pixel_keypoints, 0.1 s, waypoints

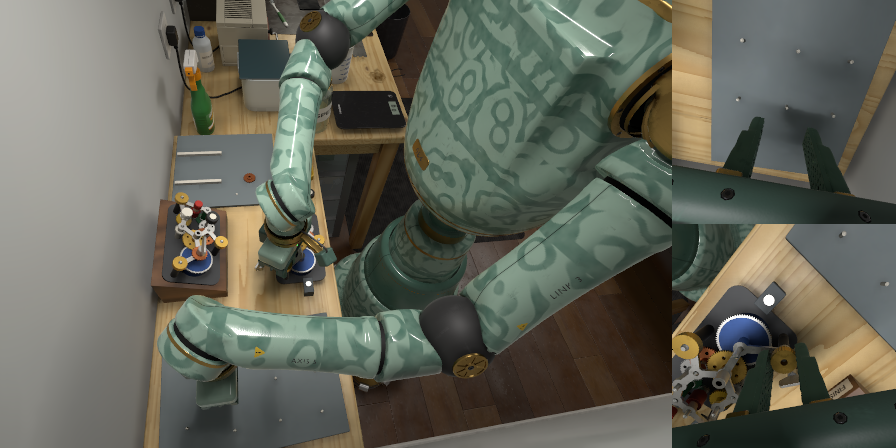R -97 79 720, -11 55 83, -40 74 -54, 23. L -170 236 581, -12 54 83, 16 84 -52, 40. Base. Camera 731, 12 -54 -84

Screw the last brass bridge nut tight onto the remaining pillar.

R449511501453542504444576498 L380695500391753500391693500 B500500500
